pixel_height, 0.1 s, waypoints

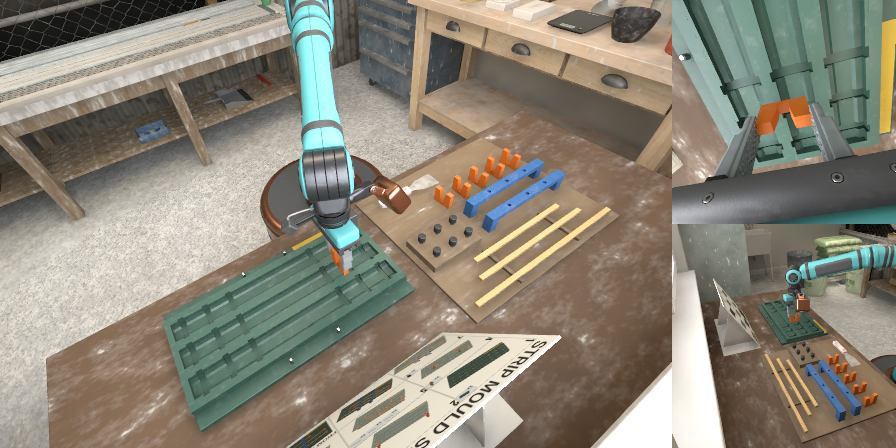R -47 592 447, 1 100 1, -51 0 86, 51. Base. Camera 695, -7 74 67, 100 9 0

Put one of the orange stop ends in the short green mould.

R289289103499502500490 B500500500
